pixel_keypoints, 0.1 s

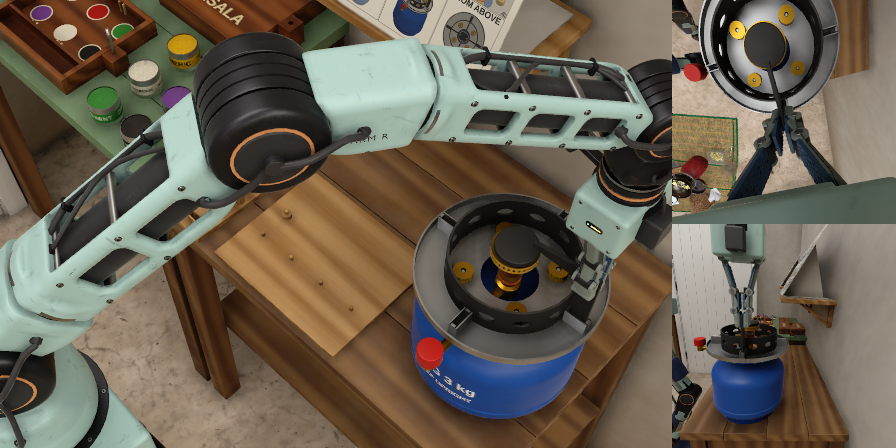R 281 61 1046, 1 56 83, 70 -60 40, 4. Camera 1214, -2 -57 -82

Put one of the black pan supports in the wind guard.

R775491503746592504756576502
